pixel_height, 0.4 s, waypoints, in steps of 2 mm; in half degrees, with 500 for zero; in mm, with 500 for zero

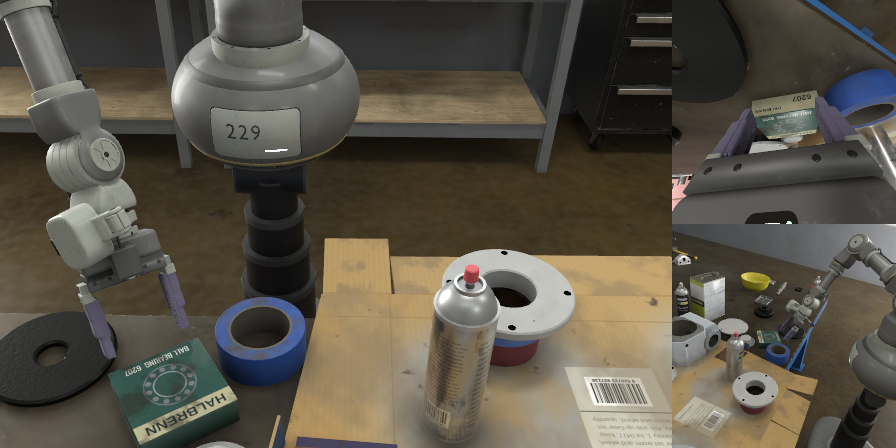R -240 579 591, 27 87 -42, 84 0 55, 83. Camera 1436, 0 57 82, 100 0 0

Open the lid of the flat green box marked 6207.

R149348416500500500500
